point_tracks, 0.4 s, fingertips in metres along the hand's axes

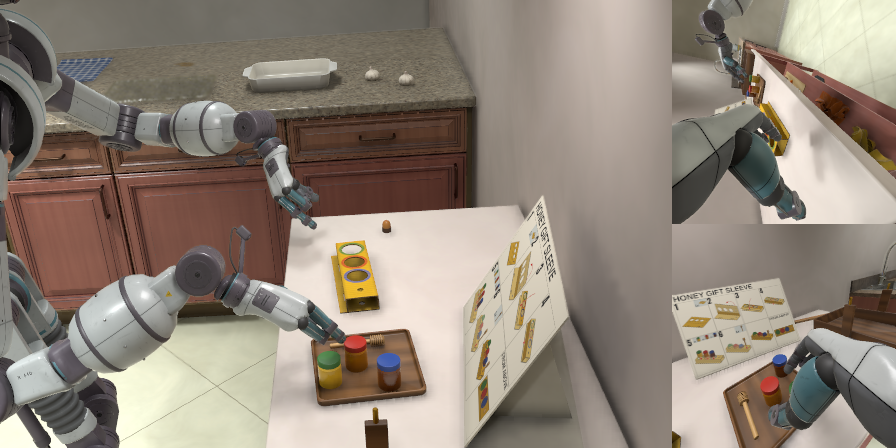R -24 194 1497, 58 47 66, 65 22 -73, 40, tips 22 16 153, 22 99 154, 8 55 93. L -60 -36 2011, 71 60 36, 2 -53 85, 74, tips 21 6 153, 22 -122 154, 9 -54 93. Camera 1815, -7 -89 -45
0: (281.4, 301.6, 1.418)
1: (311.6, 323.0, 1.519)
2: (332.5, 333.4, 1.475)
3 thumb: (0.022, 0.016, 0.153)
4 index: (0.022, 0.099, 0.154)
5 middle: (0.008, 0.055, 0.093)
10: (274.7, 178.5, 1.968)
11: (311.4, 199.0, 2.051)
12: (309.8, 218.5, 1.971)
13 thumb: (0.021, 0.006, 0.153)
14 index: (0.022, -0.122, 0.154)
15 middle: (0.009, -0.054, 0.093)

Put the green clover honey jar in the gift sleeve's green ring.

0: (267.2, 324.9, 1.380)
1: (305.2, 340.3, 1.480)
2: (322.3, 356.1, 1.434)
3 thumb: (0.022, 0.017, 0.153)
5 middle: (0.009, 0.055, 0.093)
10: (274.8, 178.5, 1.968)
11: (311.4, 199.0, 2.051)
12: (309.9, 218.5, 1.971)
